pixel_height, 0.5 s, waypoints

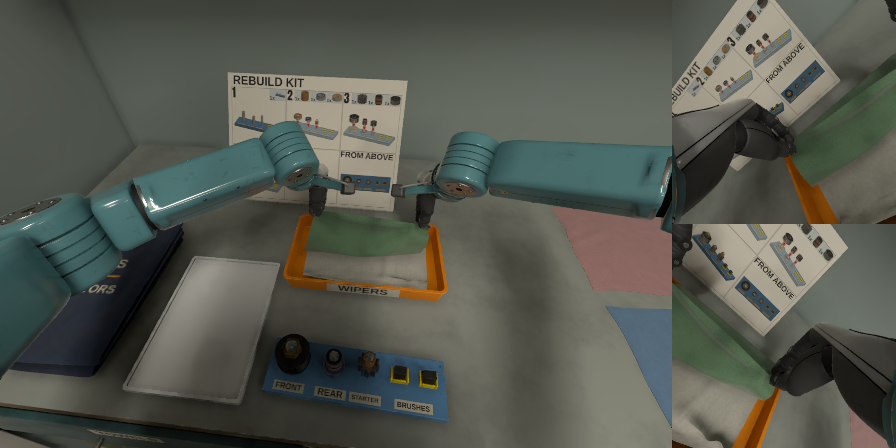R 170 435 459, 0 100 0, 12 0 99, 0, tips 15 34 124, 20 46 124, 5 47 124. L -38 435 484, 0 100 1, -12 1 -99, 0, tips 17 -45 125, 22 -59 125, 4 -47 126. Base. Head 7 45. Camera 540, 0 70 71, 100 0 0

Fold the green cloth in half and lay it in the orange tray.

R419243072500500500500t501510497i500495498m500498499 L313234072500500500500t499490496i500504499m500505498 B500500500 E501500
